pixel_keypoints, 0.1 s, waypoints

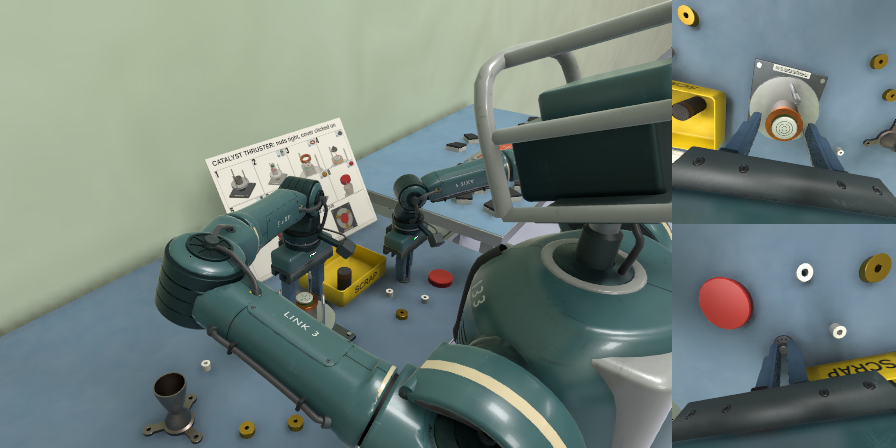R 155 113 1108, 0 86 51, -64 39 -66, 11. L -59 136 888, 0 87 50, -63 38 -67, 62. Base. Camera 672, 0 -86 -50

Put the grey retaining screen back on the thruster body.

R569498495568562493563569497 L466519494452618494482586494 B500500500
